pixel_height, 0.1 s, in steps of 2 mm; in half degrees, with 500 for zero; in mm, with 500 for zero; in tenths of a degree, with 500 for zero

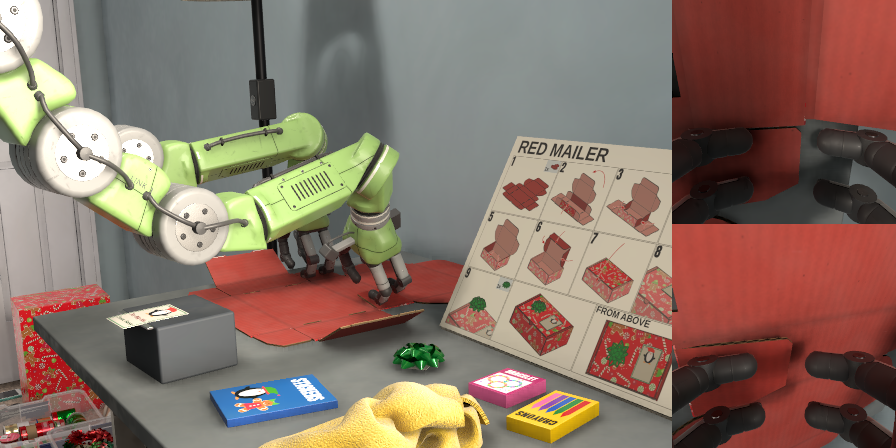R 42 383 1449, 2 84 54, -56 -44 70, 29, tips 18 -24 131, 18 21 131, -18 21 130, -18 -21 131. L -73 404 1641, -3 99 17, -48 -16 86, 38, tips 18 27 131, 18 -27 130, -18 -28 131, -18 28 130. Base. Camera 1169, -1 19 98, 100 5 0

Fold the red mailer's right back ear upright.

R374279397494502497506t501496500i500506500m500506500r500493500 L305278376502500501520t500499500i500480507m500500500r500500500 B500500500
